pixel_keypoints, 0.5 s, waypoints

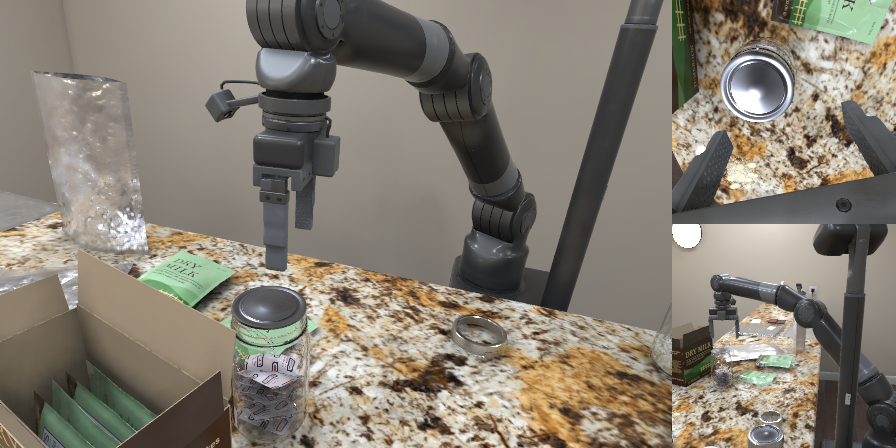R -49 14 482, -6 92 40, 19 -38 91, 96. Camera 453, 6 -92 -40

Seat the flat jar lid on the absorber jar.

R464340505446537507473476505
